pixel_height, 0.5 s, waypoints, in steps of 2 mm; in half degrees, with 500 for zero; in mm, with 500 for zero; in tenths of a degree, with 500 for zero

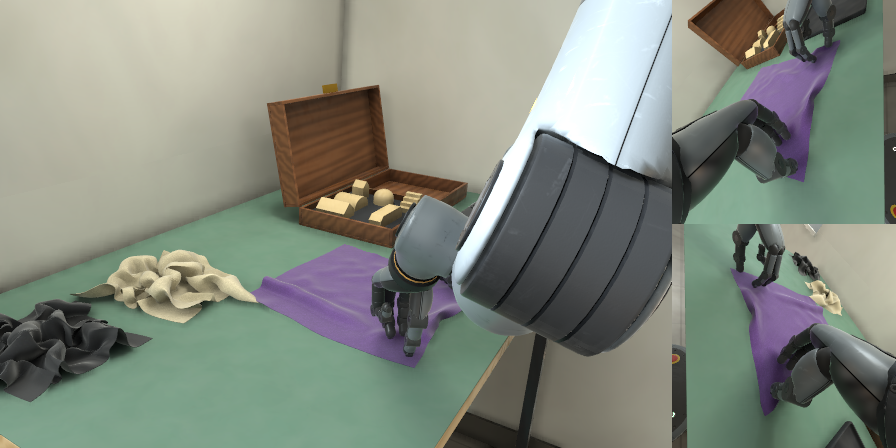R 236 420 906, 1 100 0, -97 1 -22, 30, tips 17 23 123, 26 70 125, 6 70 125, -13 40 67. L 111 422 707, 1 100 0, 22 0 -97, 31, tips 17 -23 123, 26 -71 125, 6 -71 125, -13 -40 67. Base. Camera 1224, 1 34 94, 100 -4 0

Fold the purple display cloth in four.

R465276402498500508514t500493500i501507500m500507500r500500499 L402336401508500502513t500507500i501494500m500494500r500500500 B500500500
